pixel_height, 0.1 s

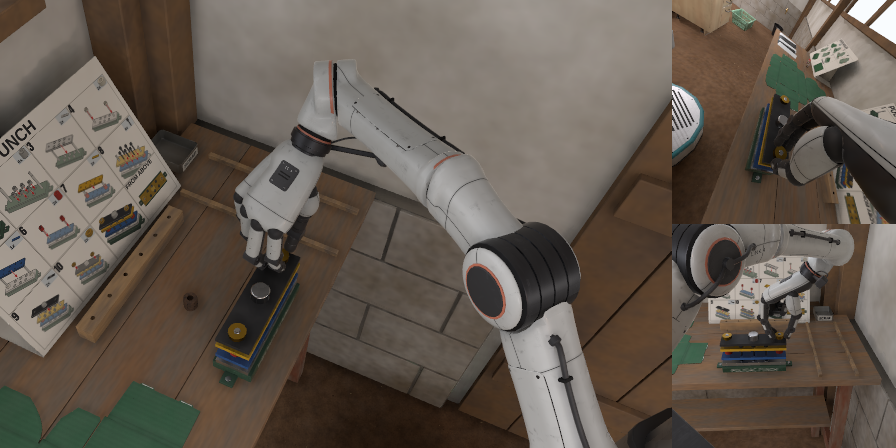R 15 872 622, 0 100 -1, -60 0 -80, 22, tips 21 44 176, 34 86 178, 9 88 178, -14 57 94, -30 55 84. Base. Camera 997, 10 78 62, 99 -12 0

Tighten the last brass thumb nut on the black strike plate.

R281251125500500500482t501516496i498493497m500491497r500500496l501501496 B500500500
